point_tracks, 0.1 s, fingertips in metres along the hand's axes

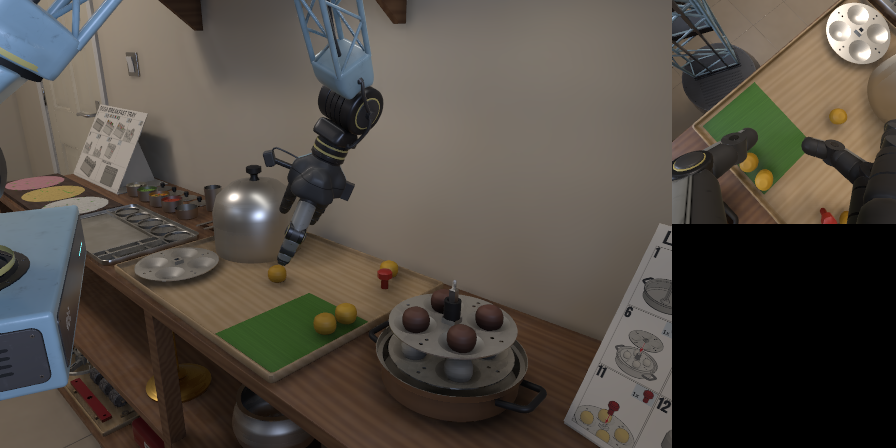R -86 35 965, -40 85 35, 4 -37 93, 56, tips 0 -47 173, 30 125 157, 0 32 160, -30 125 157. Camera 1328, -1 -94 -34
0: (313.1, 185.2, 0.923)
1: (285.5, 250.6, 0.930)
2: (290.4, 234.0, 1.000)
3 thumb: (0.000, -0.047, 0.173)
4 index: (0.030, 0.125, 0.157)
5 middle: (0.000, 0.032, 0.160)
6 ring: (-0.030, 0.125, 0.157)

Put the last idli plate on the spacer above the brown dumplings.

0: (284.7, 180.3, 0.964)
1: (264.9, 244.3, 0.972)
2: (265.8, 231.6, 1.030)
3 thumb: (0.000, -0.037, 0.159)
5 middle: (0.000, 0.028, 0.161)
6 ring: (-0.030, 0.124, 0.158)
